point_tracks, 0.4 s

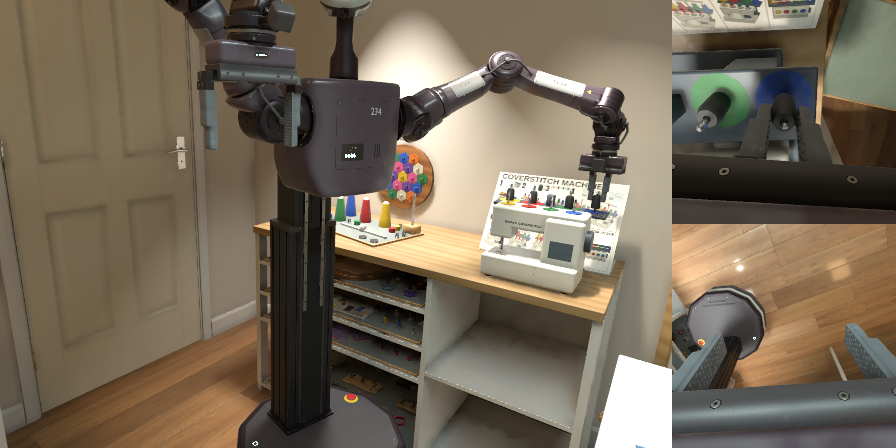R -113 -116 627, -3 97 25, -79 13 -60, 110. L 761 -79 1342, -3 97 25, 73 19 -66, 23. Base. Camera 1251, 3 -97 -25
0: (250.9, 44.2, 0.597)
1: (292.4, 137.0, 0.666)
2: (206.8, 139.2, 0.588)
10: (603.0, 154.5, 1.312)
11: (604.1, 197.0, 1.328)
12: (588.0, 194.7, 1.356)
base: (0.000, 0.000, 0.000)

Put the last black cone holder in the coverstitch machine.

0: (250.6, 44.2, 0.597)
1: (292.3, 137.0, 0.666)
2: (206.6, 139.3, 0.588)
10: (602.4, 158.5, 1.314)
11: (608.0, 201.5, 1.323)
12: (582.9, 197.9, 1.367)
